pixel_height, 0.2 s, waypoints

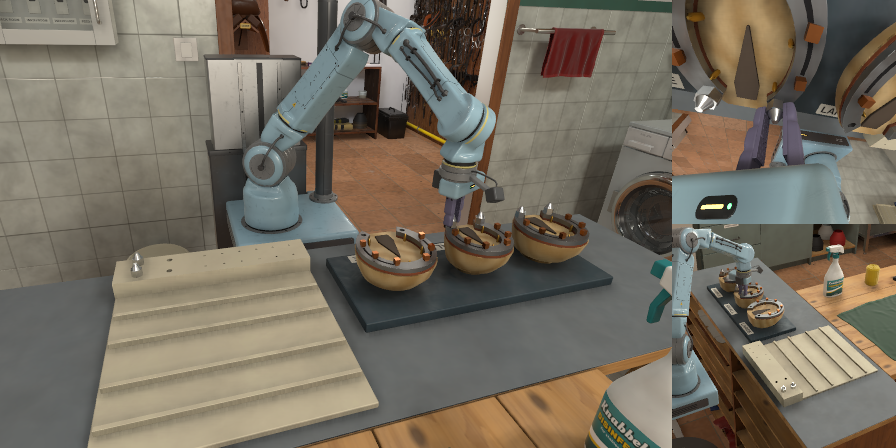R 240 367 796, 0 100 1, -71 0 -70, 17. Base. Camera 486, 1 44 90, 100 -3 0

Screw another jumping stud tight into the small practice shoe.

R449218118500500501511 B500500500
